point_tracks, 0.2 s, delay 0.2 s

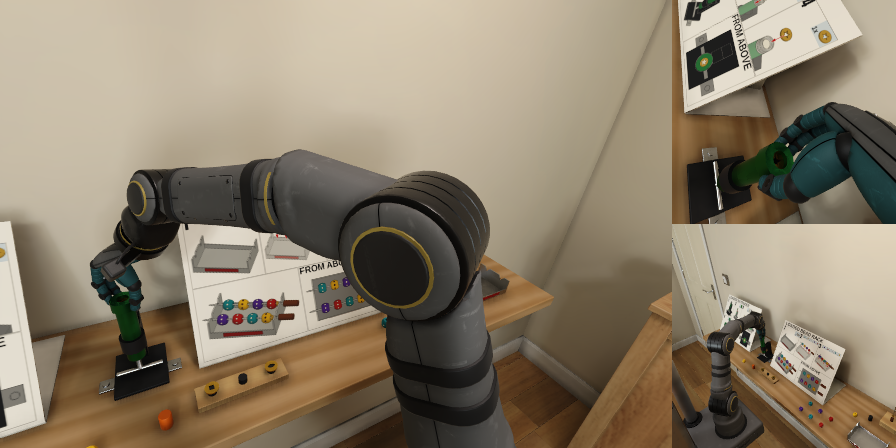R -322 116 508, -7 89 44, -93 -21 30, 28, tips 12 19 104, 18 60 105, 3 59 104. Base. Camera 516, 7 -89 -44
0: (103.6, 229.7, 0.455)
1: (134.7, 304.4, 0.501)
2: (111.0, 295.4, 0.515)
3: (0.012, 0.019, 0.104)
4: (0.018, 0.060, 0.105)
5: (0.003, 0.059, 0.104)
base: (0.000, 0.000, 0.000)

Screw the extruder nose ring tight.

0: (102.8, 229.3, 0.455)
1: (117.9, 306.7, 0.494)
2: (124.5, 292.3, 0.523)
3: (0.015, 0.032, 0.102)
4: (0.017, 0.052, 0.103)
5: (0.004, 0.057, 0.104)
